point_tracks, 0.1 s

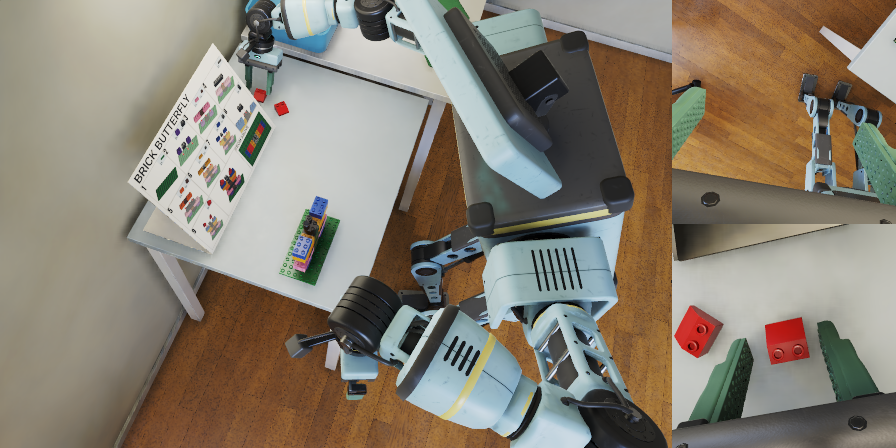R -219 -389 1567, -14 71 70, -95 -28 10, 49. L 25 201 849, -5 45 89, -3 -90 44, 110. Base. Camera 2023, 5 -45 -89
0: (260.0, 47.1, 1.484)
1: (269.6, 89.4, 1.564)
2: (246.7, 83.1, 1.571)
10: (357.8, 332.5, 0.742)
11: (349.5, 312.5, 0.878)
12: (352.9, 397.0, 0.820)
base: (0.000, 0.000, 0.000)

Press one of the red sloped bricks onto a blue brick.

0: (260.3, 51.7, 1.498)
1: (269.8, 93.3, 1.578)
2: (247.1, 87.1, 1.585)
10: (357.6, 332.5, 0.742)
11: (349.4, 312.5, 0.878)
12: (352.7, 397.0, 0.820)
